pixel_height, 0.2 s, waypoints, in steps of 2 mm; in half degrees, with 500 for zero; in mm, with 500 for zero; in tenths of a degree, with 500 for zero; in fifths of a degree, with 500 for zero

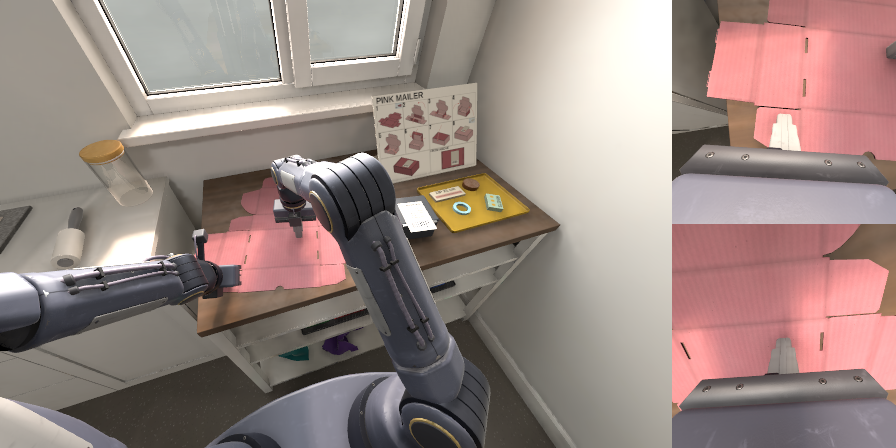R -112 581 505, -1 100 1, 100 1 9, 0. L -278 578 354, -4 84 54, 100 0 8, 0. Base. Head -18 47. Camera 1356, 0 73 68, 100 0 0

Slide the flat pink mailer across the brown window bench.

R296239384499494500500 L228287386498493500501 B500500500 E501500
